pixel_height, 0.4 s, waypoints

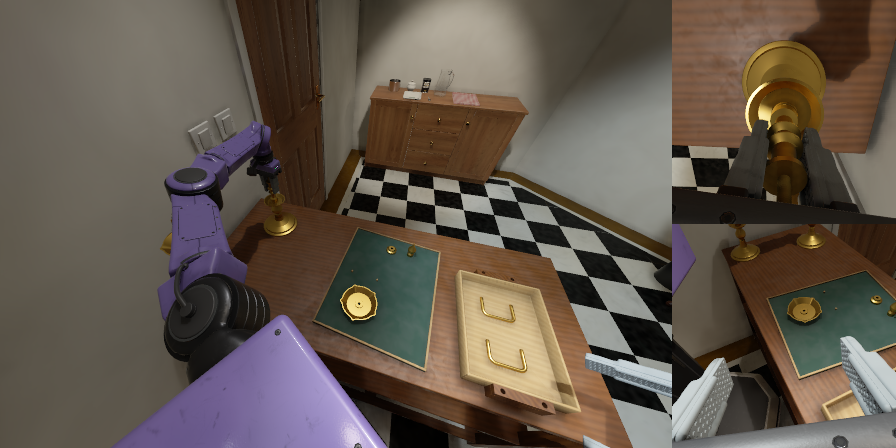R 334 364 32, -65 55 53, 58 -9 81, 94. L -250 533 702, 0 100 0, -91 0 41, 29. Base. Head 48 46. Camera 734, 0 72 69, 100 0 0

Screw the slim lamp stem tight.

R597402370 L271188201500602500471 B500500500
